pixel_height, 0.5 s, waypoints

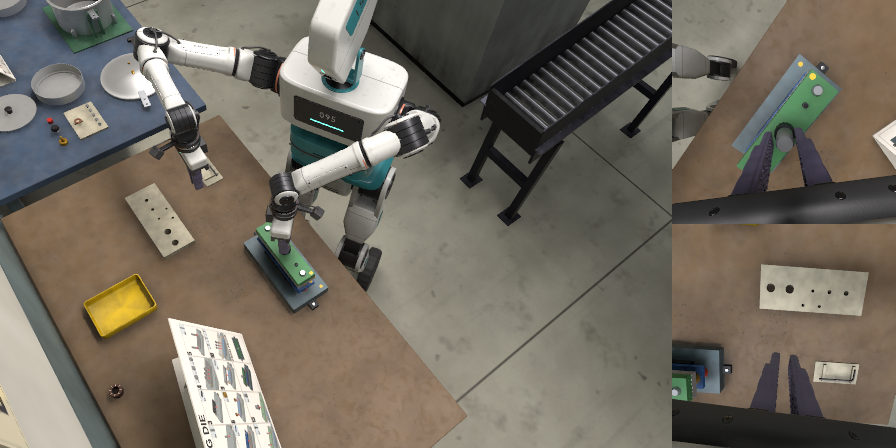R -300 1271 885, 0 100 -1, -54 0 84, 14. L -46 1295 713, 0 100 0, -12 0 -99, 32. Base. Camera 1453, 6 86 51, 100 -7 0

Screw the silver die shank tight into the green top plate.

R196181181 L284242157500518500481 B500500500
